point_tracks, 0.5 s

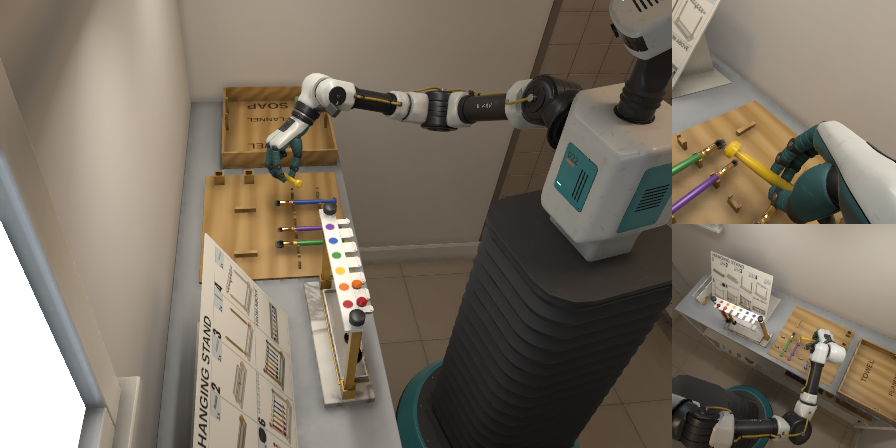R -123 -120 1423, 0 91 42, -87 21 -45, 9, tips 15 34 124, 24 57 125, 6 57 126, -10 43 56, -22 42 51. Base. Camera 1016, 6 -73 -68
0: (283.0, 126.3, 1.372)
1: (290.2, 173.2, 1.429)
2: (279.6, 175.2, 1.416)
3: (0.015, 0.034, 0.124)
4: (0.024, 0.057, 0.125)
5: (0.006, 0.057, 0.126)
6: (-0.010, 0.043, 0.056)
7: (-0.022, 0.042, 0.051)
base: (0.000, 0.000, 0.000)

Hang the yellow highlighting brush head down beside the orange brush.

0: (283.0, 126.3, 1.372)
1: (288.7, 173.5, 1.427)
2: (281.3, 174.9, 1.418)
3: (0.016, 0.045, 0.120)
4: (0.023, 0.052, 0.124)
5: (0.006, 0.052, 0.123)
base: (-0.006, 0.065, -0.045)
